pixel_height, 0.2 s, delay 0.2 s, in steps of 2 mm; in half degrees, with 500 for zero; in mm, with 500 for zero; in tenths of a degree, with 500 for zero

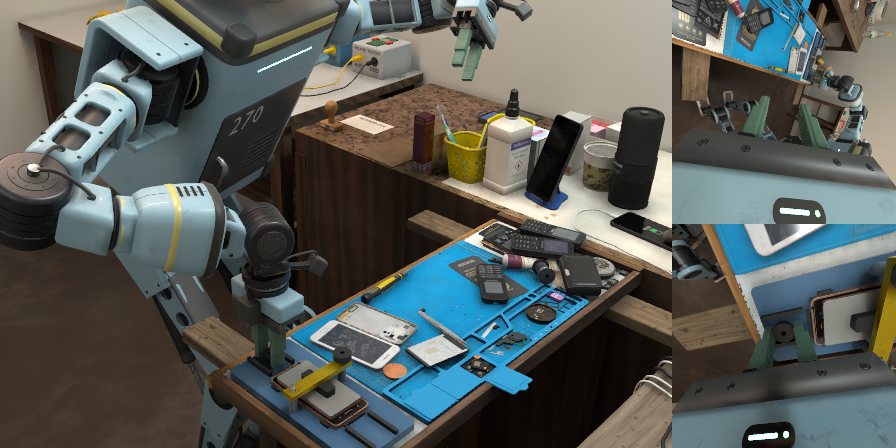R -101 745 975, -1 100 1, 70 1 -72, 27. L 238 446 1450, -29 69 -66, -47 -70 -53, 41. Base. Camera 1535, 0 47 88, 100 0 0

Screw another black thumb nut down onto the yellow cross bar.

R268348399500498500497
